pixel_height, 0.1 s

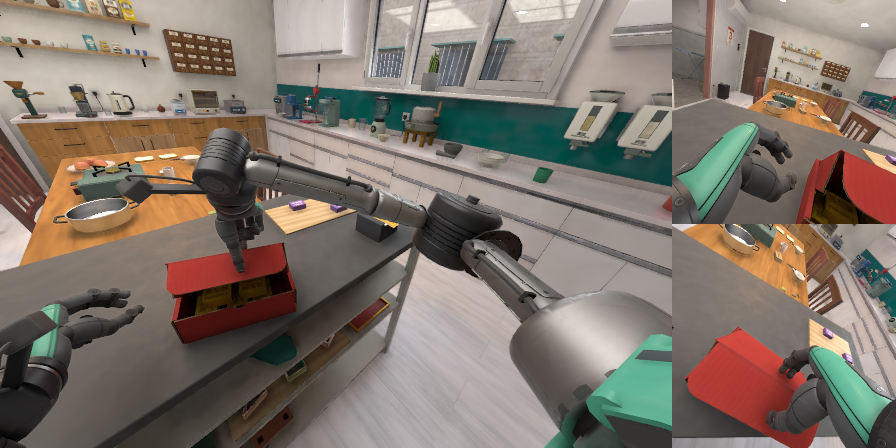R -173 291 340, 4 99 -9, -37 10 92, 57, tips 14 11 125, 24 82 125, 6 82 125, -10 40 66, -22 40 59. L -337 338 250, 20 53 82, 90 23 -37, 19, tips 15 -30 124, 24 -65 125, 6 -64 125, -10 -41 66, -22 -39 60. Base. Head -25 25. Camera 462, 3 53 85, 100 -6 0

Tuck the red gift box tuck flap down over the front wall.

R239254168503500501501t500499499i500500500m501499500r500500499l500500500 L122289126493519504501t501500501m500500500r500500500l500500500 B500500500
